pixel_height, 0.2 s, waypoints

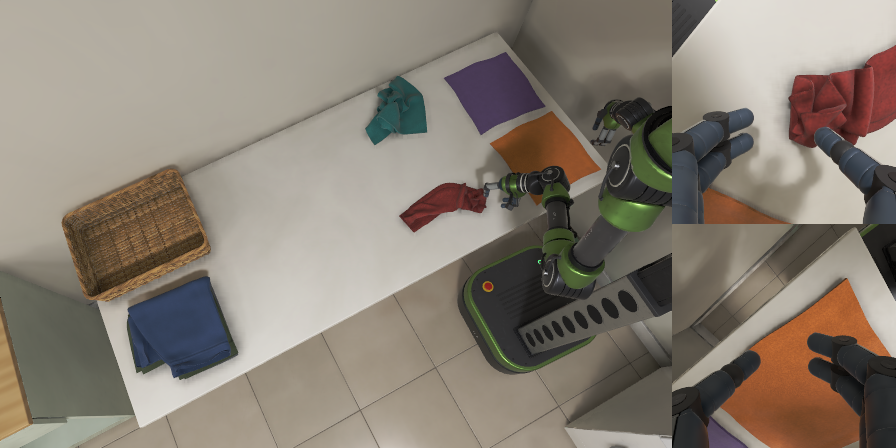R 850 1458 885, 0 100 0, -11 0 -99, 39, tips 0 -28 145, 12 27 147, -12 27 147. L 489 1490 663, -19 98 8, -91 -21 37, 50, tips 0 34 145, 12 -33 147, -12 -33 147. Base. Camera 1560, -3 93 36, 100 3 0

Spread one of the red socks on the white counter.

R596133102500500500501t500500500i500500500m500500500 L495197069500500500500t500500500i500500500m500500500 B500500500
